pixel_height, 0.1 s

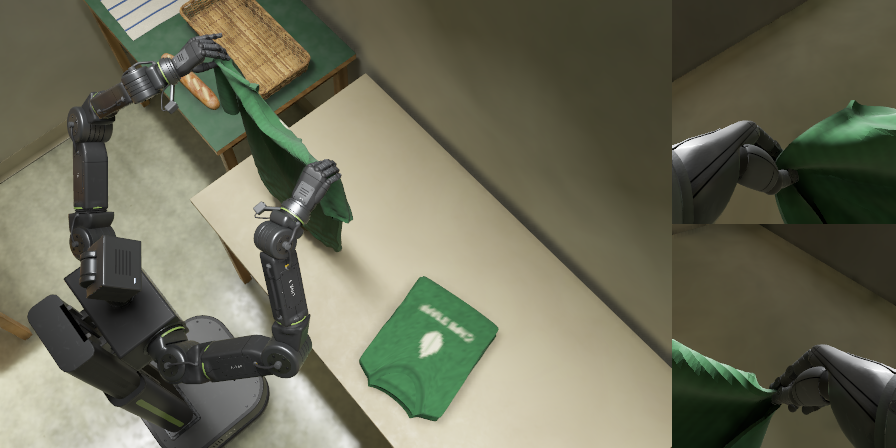R -70 1308 704, 50 50 71, 28 -87 41, 0, tips 12 36 106, 22 42 105, 2 42 107, -11 38 103, -23 40 92. L -310 1308 992, 79 50 36, -45 87 -21, 0, tips 14 -32 104, 17 -42 105, 5 -40 106, -11 -38 102, -23 -75 92. Base. Camera 2030, -4 92 40, 100 4 0

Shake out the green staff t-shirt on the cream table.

R326165722500500500500t503525490i494487494m502491495r500501500l500501500 L224057722500500500500t501483493i499510496m499507496r500499500l501500500 B500500500
